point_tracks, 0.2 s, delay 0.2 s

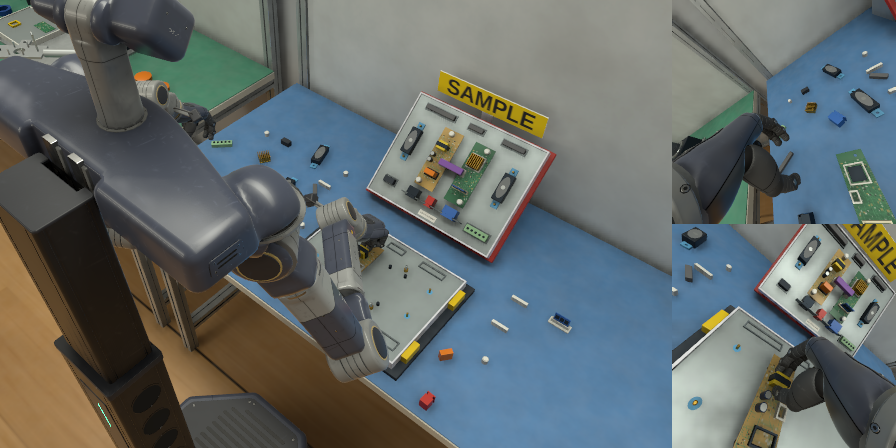R 62 60 1479, -2 68 73, 67 -54 52, 17, tips 15 31 124, 24 62 126, 7 63 125, -10 42 56, -22 41 51. L -349 -212 1601, -1 68 73, -48 64 -60, 52, tips 15 -13 124, 24 -80 125, 6 -80 125, -10 -40 66, -21 -39 60. Base. Camera 1978, 1 -68 -73
0: (363.8, 212.9, 1.391)
1: (356.3, 252.4, 1.469)
2: (366.2, 243.9, 1.488)
3: (0.015, 0.031, 0.124)
4: (0.024, 0.062, 0.126)
5: (0.007, 0.063, 0.125)
6: (-0.010, 0.042, 0.056)
7: (-0.022, 0.041, 0.051)
10: (191.5, 102.1, 1.514)
11: (190.4, 148.6, 1.579)
12: (207.5, 132.9, 1.623)
13: (0.015, -0.013, 0.124)
14: (0.024, -0.080, 0.125)
15: (0.006, -0.080, 0.125)
16: (-0.010, -0.040, 0.066)
17: (-0.021, -0.039, 0.060)
base: (0.000, 0.000, 0.000)

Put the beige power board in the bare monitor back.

0: (363.8, 212.8, 1.392)
1: (357.8, 251.0, 1.473)
2: (364.2, 245.5, 1.486)
3: (0.015, 0.030, 0.124)
5: (0.006, 0.063, 0.125)
6: (-0.011, 0.042, 0.056)
7: (-0.021, 0.041, 0.052)
10: (191.6, 102.0, 1.514)
11: (190.4, 148.5, 1.580)
12: (207.6, 132.8, 1.623)
13: (0.015, -0.012, 0.124)
16: (-0.010, -0.041, 0.066)
